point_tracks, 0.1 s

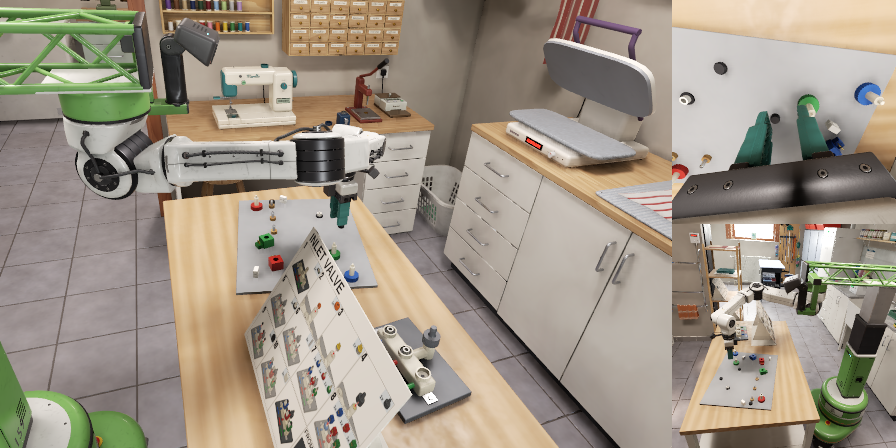R 8 -19 1272, -7 85 52, 44 50 -75, 32. Base. Camera 769, 7 -84 -53
0: (341.0, 176.9, 1.209)
1: (333.6, 211.6, 1.291)
2: (342.0, 220.8, 1.252)
base: (0.000, 0.000, 0.000)

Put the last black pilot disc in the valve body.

0: (334.5, 169.2, 1.251)
1: (327.7, 203.1, 1.334)
2: (335.7, 211.8, 1.295)
